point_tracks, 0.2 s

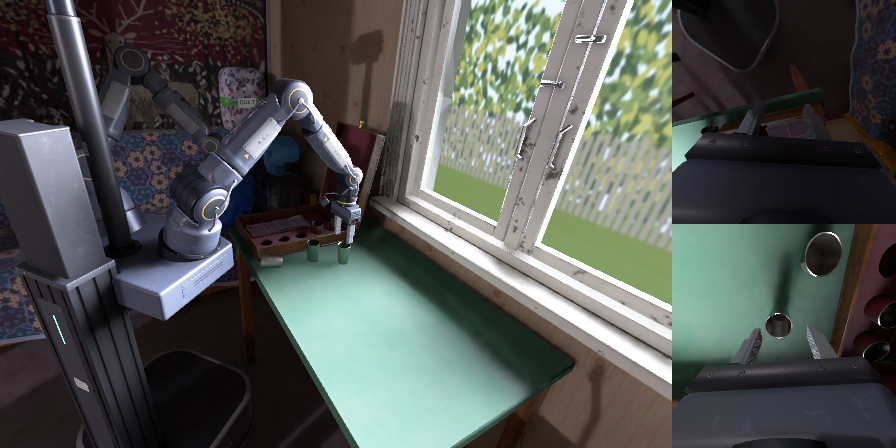R 26 40 1184, -7 89 45, -55 -41 73, 65. L -437 -75 1247, -6 89 45, -18 -45 87, 55. Base. Camera 669, 6 -89 -45
0: (345.2, 203.0, 1.130)
1: (349.4, 239.5, 1.153)
2: (335.8, 229.1, 1.215)
10: (214.4, 171.9, 1.193)
11: (218.8, 198.9, 1.280)
12: (216.3, 207.0, 1.214)
base: (0.000, 0.000, 0.000)

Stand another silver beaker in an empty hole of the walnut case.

0: (346.8, 204.7, 1.124)
1: (351.1, 241.4, 1.147)
2: (337.4, 230.9, 1.209)
10: (214.4, 171.9, 1.193)
11: (218.8, 198.9, 1.280)
12: (216.2, 207.0, 1.214)
